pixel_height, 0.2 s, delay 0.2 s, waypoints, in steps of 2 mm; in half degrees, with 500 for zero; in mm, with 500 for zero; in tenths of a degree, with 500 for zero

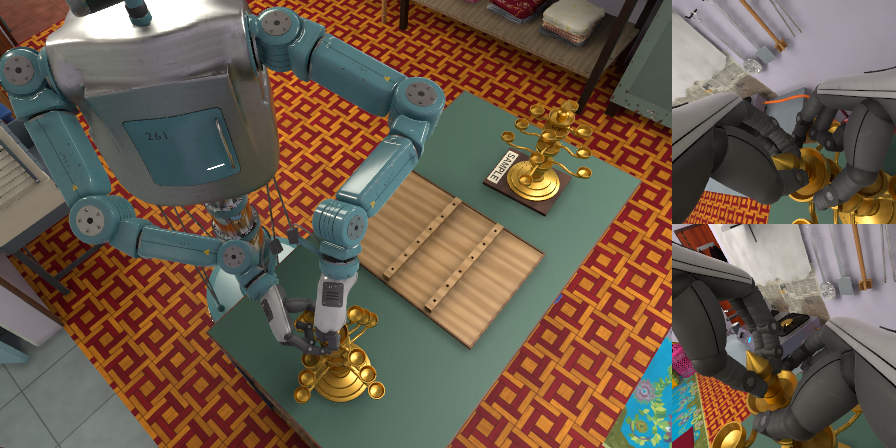R -71 864 317, 90 42 -12, -13 0 -99, 33, tips 15 13 124, 14 79 125, 6 44 64. L -62 839 316, 0 100 -1, 12 1 99, 12, tips 18 -31 124, 23 -57 125, 5 -60 125. Base. Camera 1939, -5 84 54, 100 7 0

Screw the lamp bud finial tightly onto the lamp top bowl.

R328332537500499500484t502526495i504473494m500500499 L332329546501543501488t498471488i497514494m500514493 B500500500
